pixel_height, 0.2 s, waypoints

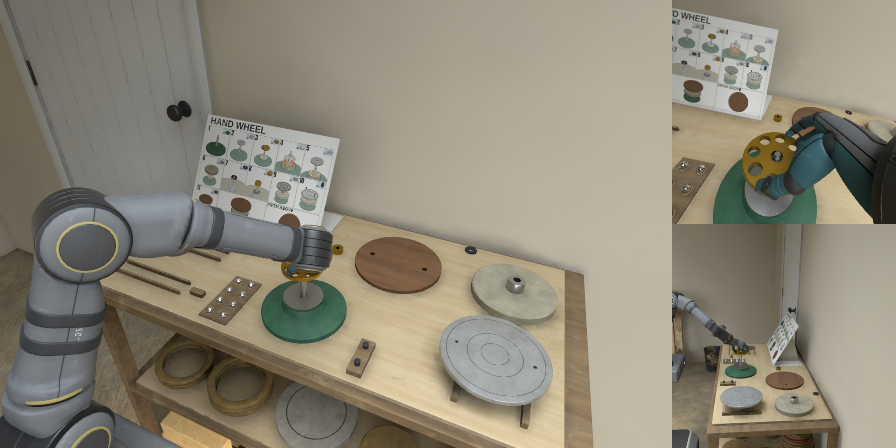R -59 551 689, -45 83 33, 62 2 79, 46, tips 14 2 104, 13 84 102, 5 38 53. Base. Camera 701, 1 55 84, 100 -2 0

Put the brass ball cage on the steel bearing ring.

R302266140501501501485t500512498i501477500m500500501 B500500500
